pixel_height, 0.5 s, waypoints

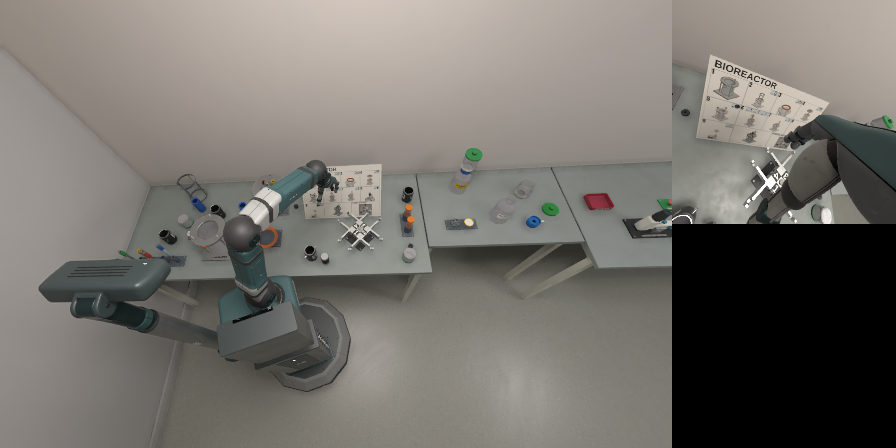R -113 1011 696, -16 96 -25, 51 30 81, 96, tips 15 -12 123, 21 106 124, 4 106 125. Base. Camera 1380, -6 87 48, 100 7 0

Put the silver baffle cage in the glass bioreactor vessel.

R325195369500500500500 B498500520
